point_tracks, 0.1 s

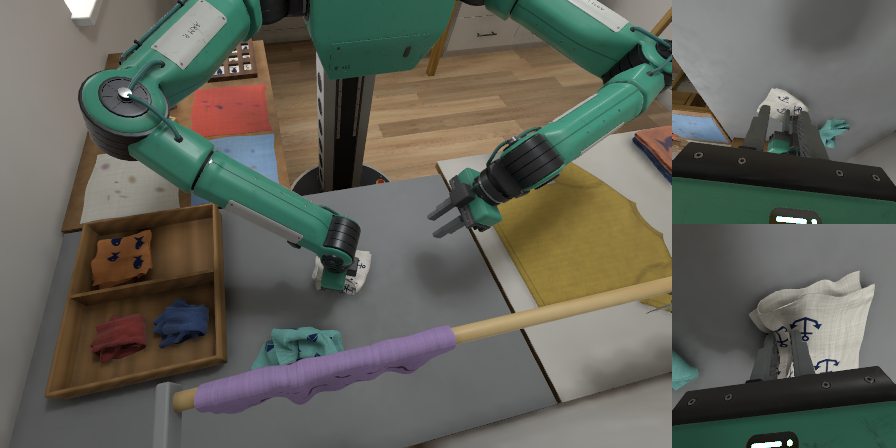R -2 131 748, -3 48 87, 17 -86 48, 18. L 213 1 661, -50 49 71, 10 85 -51, 33. Base. Camera 719, 3 -52 -85
0: (335.9, 258.4, 0.643)
1: (333.0, 285.3, 0.739)
2: (335.7, 270.5, 0.757)
10: (484.1, 191.4, 0.575)
11: (439.7, 234.3, 0.647)
12: (432.9, 212.8, 0.674)
base: (0.000, 0.000, 0.000)

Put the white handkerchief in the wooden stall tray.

0: (336.1, 257.0, 0.646)
1: (333.3, 283.0, 0.743)
2: (335.7, 270.2, 0.759)
10: (484.1, 191.5, 0.575)
11: (439.7, 234.4, 0.647)
12: (432.9, 212.9, 0.674)
